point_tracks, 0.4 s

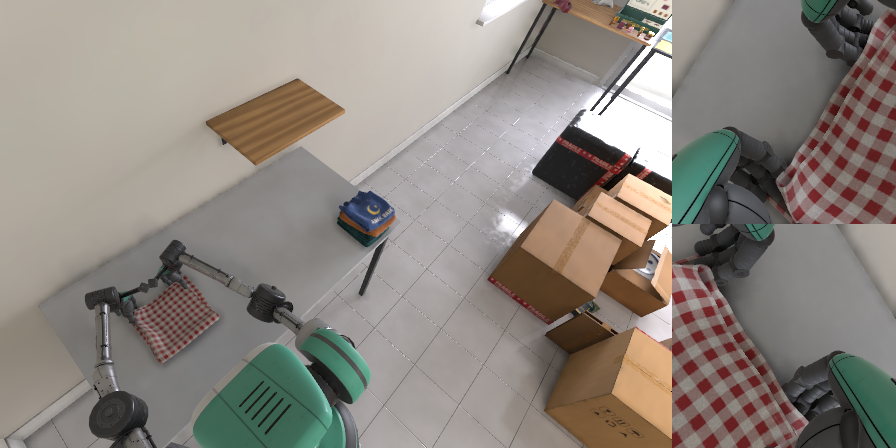R -560 219 1246, 23 67 71, -91 -10 39, 31, tips 15 24 124, 21 70 126, 4 70 125, -13 70 122, -28 73 109. L -674 310 1161, 5 82 57, 45 49 -75, 31, tips 15 -24 124, 21 -70 125, 4 -70 125, -13 -71 121, -28 -72 109. Base. Camera 1225, 11 -58 -80
0: (159.1, 264.5, 1.161)
1: (184.1, 285.3, 1.236)
2: (173.6, 282.8, 1.256)
3: (0.015, 0.024, 0.124)
4: (0.021, 0.070, 0.126)
5: (0.004, 0.070, 0.125)
6: (-0.013, 0.070, 0.122)
7: (-0.028, 0.073, 0.109)
10: (118.7, 290.2, 1.092)
11: (133.2, 321.1, 1.141)
12: (133.1, 310.5, 1.180)
13: (0.015, -0.024, 0.124)
14: (0.021, -0.070, 0.125)
15: (0.004, -0.070, 0.125)
16: (-0.013, -0.071, 0.121)
17: (-0.028, -0.072, 0.109)
base: (0.000, 0.000, 0.000)

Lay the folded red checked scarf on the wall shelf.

0: (158.2, 259.6, 1.161)
1: (179.6, 280.3, 1.245)
2: (168.3, 276.6, 1.259)
6: (-0.012, 0.070, 0.121)
10: (113.1, 288.6, 1.085)
11: (128.7, 316.0, 1.150)
12: (127.7, 304.2, 1.183)
13: (0.015, -0.023, 0.124)
17: (-0.028, -0.073, 0.109)
